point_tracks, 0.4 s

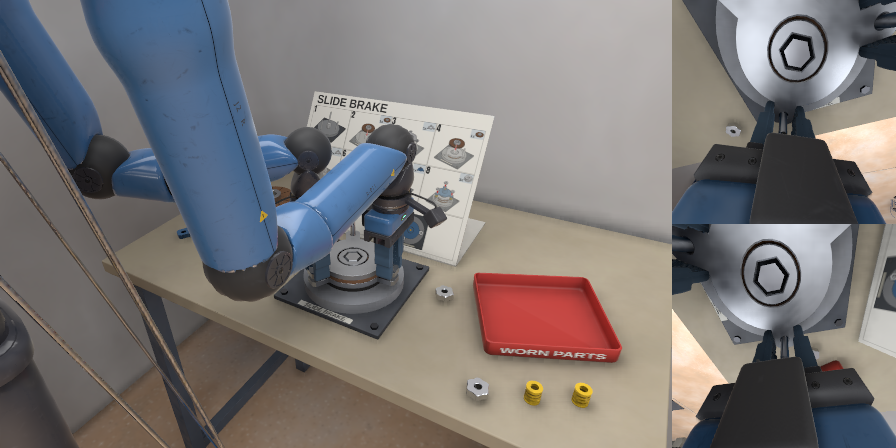R 95 74 864, 5 85 52, 52 -46 72, 28. L -34 78 870, 4 85 52, 47 44 -76, 28. Base. Camera 586, -4 -85 -52
0: (388.9, 205.9, 0.802)
1: (382.1, 271.8, 0.847)
2: (394.0, 257.7, 0.881)
10: (311.2, 208.0, 0.808)
11: (321.9, 273.1, 0.852)
12: (310.1, 259.6, 0.888)
base: (0.000, 0.000, 0.000)

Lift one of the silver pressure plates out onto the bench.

0: (389.0, 197.4, 0.793)
1: (385.6, 260.3, 0.848)
2: (390.9, 254.3, 0.863)
10: (310.5, 199.9, 0.800)
11: (317.9, 262.1, 0.854)
12: (312.7, 256.4, 0.870)
